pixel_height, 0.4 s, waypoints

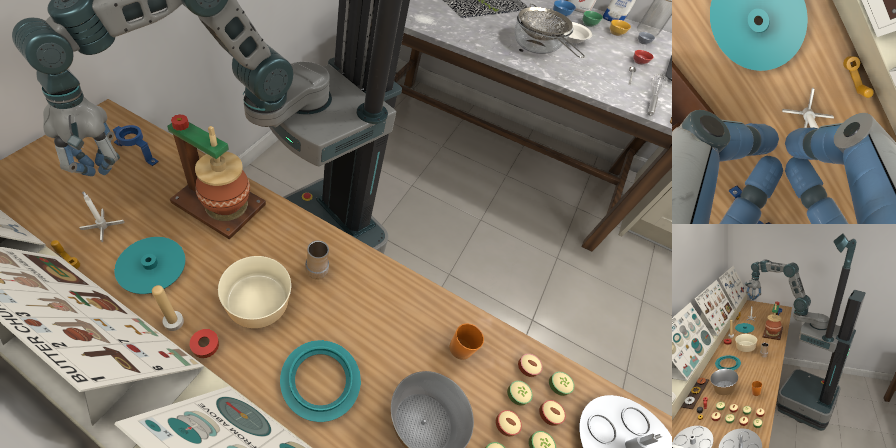R -461 674 658, -3 100 -4, -94 -1 35, 15, tips 0 -19 156, 15 0 155, 0 15 155, -15 0 155. Base. Camera 921, 5 79 62, 100 -7 0

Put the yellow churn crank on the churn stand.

R059206187480445526507t500499502i505500502m500506503r495500502 B500500500
